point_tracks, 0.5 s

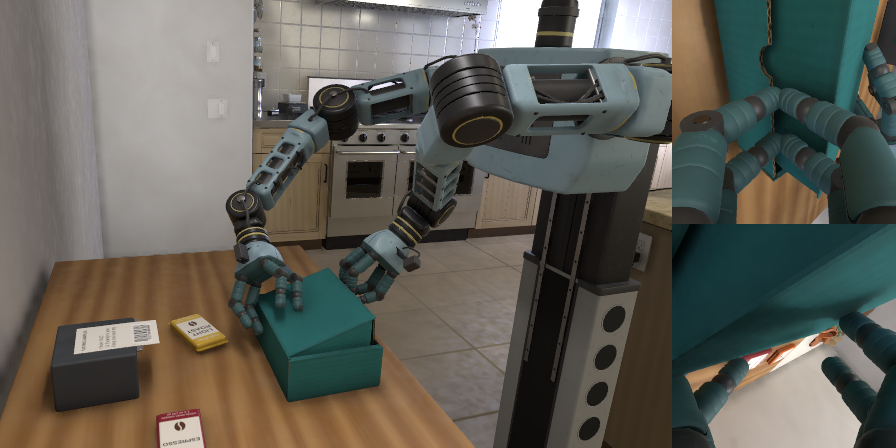R -110 150 888, 27 78 -57, 80 -51 -32, 69, tips 18 -41 131, 19 44 130, -19 36 131, -19 -35 131. L 22 125 954, -68 73 -2, -64 -61 -46, 0, tips 18 3 130, 19 -8 132, -19 -7 131, -19 3 130. Base. Camera 484, 5 -96 -29
0: (255.4, 254.4, 0.956)
1: (249.0, 324.8, 0.902)
2: (289.2, 300.3, 0.874)
3: (0.018, -0.041, 0.131)
4: (0.019, 0.044, 0.130)
5: (-0.019, 0.036, 0.131)
6: (-0.019, -0.035, 0.131)
10: (392.9, 243.5, 0.957)
11: (344.0, 289.5, 0.950)
12: (351.0, 295.7, 0.959)
13: (0.018, 0.003, 0.130)
14: (0.019, -0.008, 0.132)
15: (-0.019, -0.007, 0.131)
16: (-0.019, 0.003, 0.130)
base: (0.000, 0.000, 0.000)

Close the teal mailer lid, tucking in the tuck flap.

0: (256.7, 259.5, 0.958)
1: (254.0, 327.7, 0.902)
2: (285.8, 309.1, 0.879)
3: (0.018, -0.034, 0.131)
4: (0.019, 0.026, 0.130)
5: (-0.019, 0.026, 0.130)
6: (-0.019, -0.026, 0.130)
10: (384.6, 212.6, 0.930)
11: (349.3, 271.4, 0.938)
12: (358.5, 275.0, 0.947)
13: (0.018, -0.004, 0.127)
14: (0.019, 0.008, 0.124)
15: (-0.019, 0.008, 0.124)
16: (-0.019, -0.007, 0.124)
base: (0.000, 0.000, 0.001)
